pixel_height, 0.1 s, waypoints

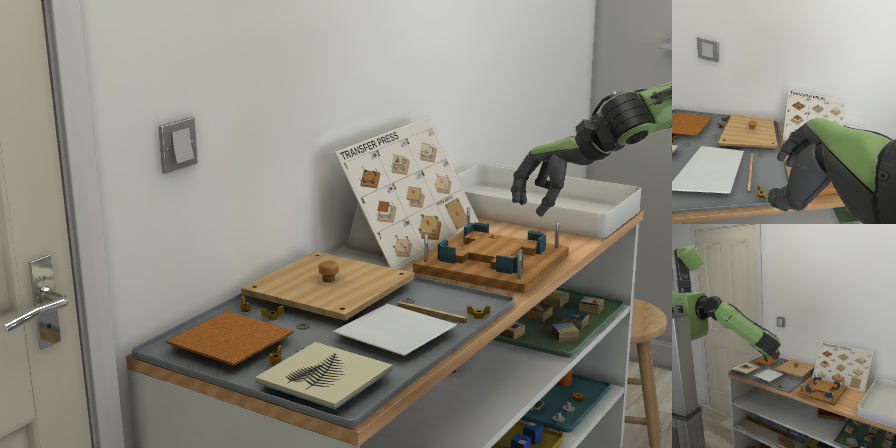R 326 521 1678, -37 93 -6, -50 -15 85, 39, tips 15 19 124, 24 73 126, 6 73 125, -10 40 66. Base. Camera 766, -1 31 95, 100 2 0

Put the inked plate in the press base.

R516198252483535517493t500503500i500499500m500498500r500500500 B500500500
